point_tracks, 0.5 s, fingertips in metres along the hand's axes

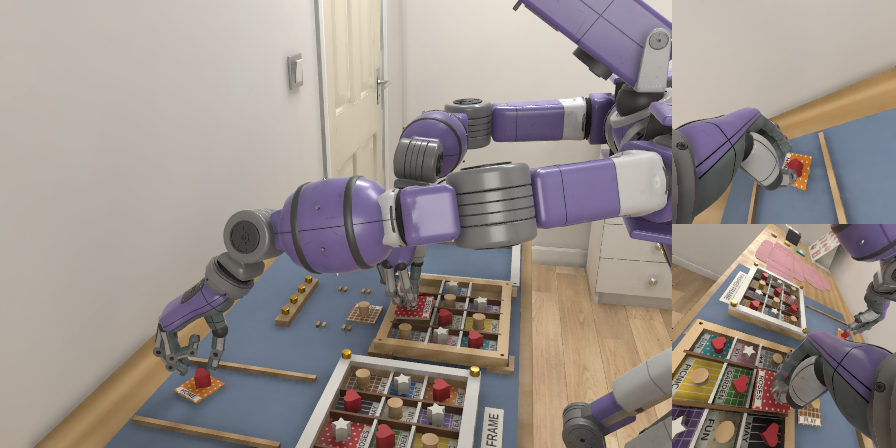R 121 118 962, 17 89 43, -56 44 -70, 7, tips 15 34 125, 24 55 126, 6 56 125, -10 42 56. L -196 195 832, 4 93 36, 100 -5 3, 25, tips 15 -27 124, 24 -67 125, 7 -67 125, -10 -41 66. Base. Camera 531, -5 -93 -37
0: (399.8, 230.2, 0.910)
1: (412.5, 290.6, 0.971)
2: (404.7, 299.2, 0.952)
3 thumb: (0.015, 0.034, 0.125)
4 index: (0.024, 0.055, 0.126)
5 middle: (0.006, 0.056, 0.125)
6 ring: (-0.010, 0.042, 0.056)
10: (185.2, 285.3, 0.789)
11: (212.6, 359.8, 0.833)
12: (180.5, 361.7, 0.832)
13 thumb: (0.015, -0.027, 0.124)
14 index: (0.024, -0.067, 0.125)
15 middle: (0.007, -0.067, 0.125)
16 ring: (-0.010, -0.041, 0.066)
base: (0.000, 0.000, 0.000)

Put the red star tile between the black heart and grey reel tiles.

0: (398.7, 232.1, 0.916)
1: (412.1, 294.3, 0.970)
2: (406.2, 300.6, 0.956)
3 thumb: (0.017, 0.050, 0.119)
4 index: (0.022, 0.046, 0.123)
5 middle: (0.006, 0.049, 0.122)
6 ring: (-0.010, 0.043, 0.056)
10: (186.1, 288.9, 0.791)
11: (215.8, 362.5, 0.836)
12: (179.6, 364.6, 0.836)
13 thumb: (0.015, -0.024, 0.124)
14 index: (0.024, -0.070, 0.125)
15 middle: (0.007, -0.071, 0.125)
16 ring: (-0.010, -0.040, 0.065)
